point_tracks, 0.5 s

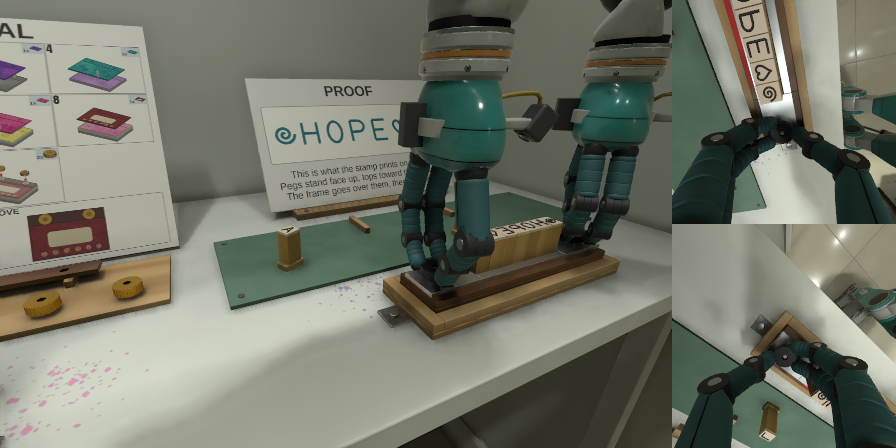R 268 1 368, 1 92 39, -38 36 -85, 15, tips 0 -17 145, 12 15 145, -12 15 146. L 89 33 292, 0 93 38, 17 37 -91, 15, tips 0 17 145, 12 -15 146, -12 -16 145. Base. Camera 989, 0 -92 -38
0: (609.1, 110.6, 0.322)
1: (571.6, 218.6, 0.383)
2: (579.4, 230.1, 0.353)
3: (0.000, -0.017, 0.145)
4: (0.012, 0.015, 0.145)
5: (-0.012, 0.015, 0.146)
10: (454.9, 118.3, 0.246)
11: (445.8, 270.7, 0.276)
12: (427.8, 251.5, 0.308)
13: (0.000, 0.017, 0.145)
14: (0.012, -0.015, 0.146)
15: (-0.012, -0.016, 0.145)
base: (0.000, 0.000, 0.000)

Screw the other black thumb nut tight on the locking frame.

0: (610.4, 108.2, 0.321)
1: (567.0, 215.5, 0.386)
2: (586.2, 230.1, 0.348)
3: (0.000, -0.022, 0.146)
4: (0.012, 0.019, 0.146)
5: (-0.012, 0.019, 0.146)
10: (455.2, 115.3, 0.245)
11: (452.6, 269.7, 0.273)
12: (422.2, 248.4, 0.309)
13: (0.000, 0.021, 0.145)
14: (0.012, -0.020, 0.146)
15: (-0.012, -0.020, 0.146)
